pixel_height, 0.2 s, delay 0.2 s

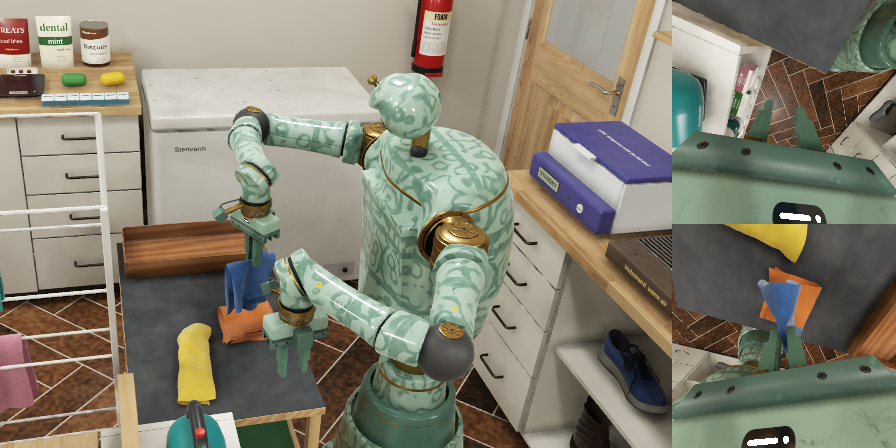R -104 940 1445, 0 100 -1, -72 1 69, 10. L 0 962 1119, 0 100 0, 90 0 44, 31. Base. Camera 1132, 4 50 87, 100 -8 0

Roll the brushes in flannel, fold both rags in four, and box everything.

R250242193501475500497 L292366169500500500500 B500500500
